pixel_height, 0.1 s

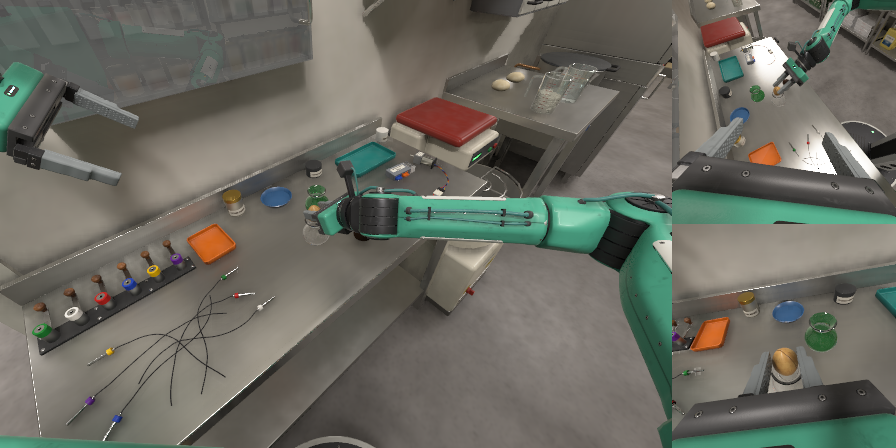R -48 448 492, -60 50 62, 71 0 70, 35. L -313 206 364, 71 65 27, 17 21 -96, 110. Camera 550, 0 71 71, 100 0 0

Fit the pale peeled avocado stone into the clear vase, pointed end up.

R315213092500500500496 L118145344500500500500
